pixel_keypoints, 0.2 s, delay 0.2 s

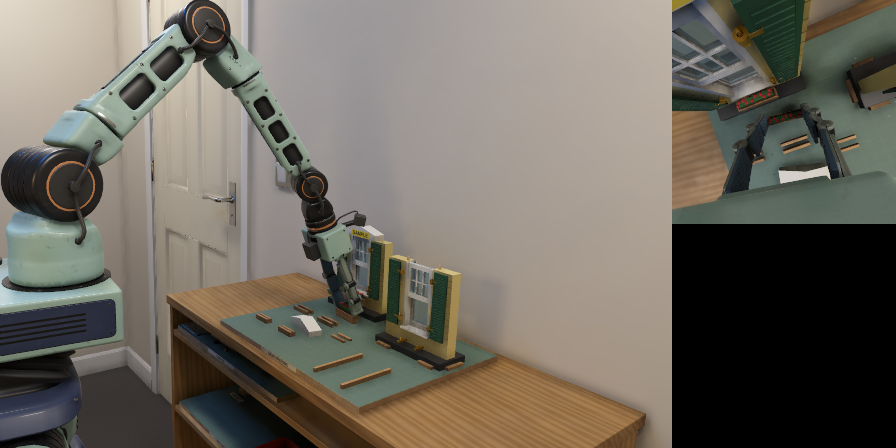R 22 168 1259, 27 89 36, 52 17 -83, 59. Base. Camera 451, 3 -98 -18

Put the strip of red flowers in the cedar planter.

R494543501498604507522624493 B500500500
